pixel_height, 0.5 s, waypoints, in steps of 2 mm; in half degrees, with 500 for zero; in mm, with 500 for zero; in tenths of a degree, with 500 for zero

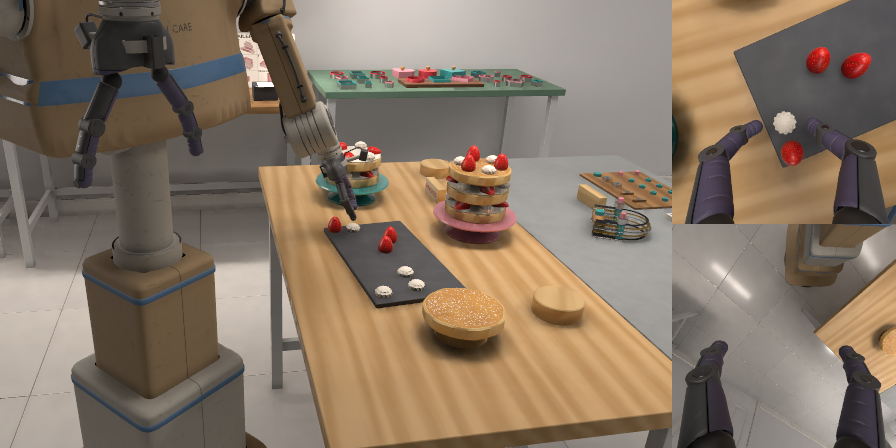R -205 222 677, 0 100 0, 61 0 79, 126, tips 0 -74 146, 0 74 147. L 60 604 1483, 39 92 -3, -8 0 -100, 50, tips 0 34 146, 0 -33 147. Base. Camera 1522, 1 40 92, 100 -3 0

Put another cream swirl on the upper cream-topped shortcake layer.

R143157650500500500500i500500500 L352221442500500500488t500492500i500507500 B500500500
